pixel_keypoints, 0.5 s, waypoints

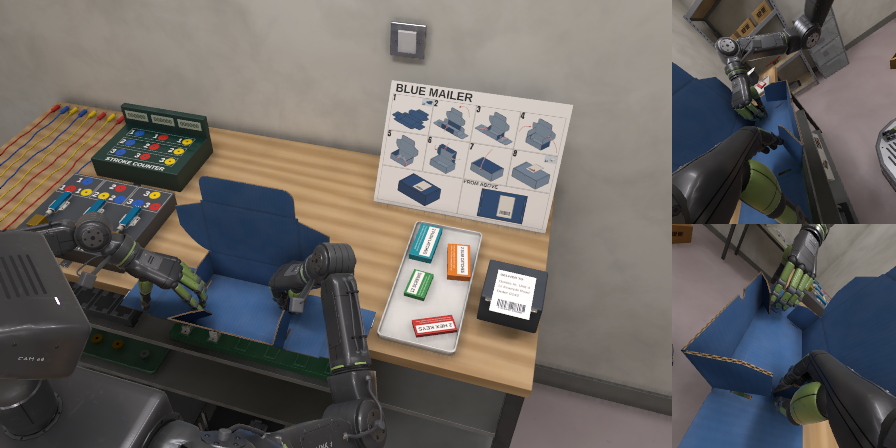R -93 176 1304, 5 69 73, -87 -33 37, 0, tips 14 41 124, 20 54 125, 4 54 125, -12 53 122, -26 52 109. L -336 169 1283, 11 74 66, -99 1 16, 96, tips 15 13 123, 21 -106 124, 4 -107 125, -12 -107 122, -28 -104 102. Base. Camera 1868, -3 -74 -67

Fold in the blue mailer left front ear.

R451579514462638509451632511t502506498i500497499m500498499r499498499l499499500 L312548503308610502358607502t500491502i500508501m500509500r500509500l500507503 B500500500
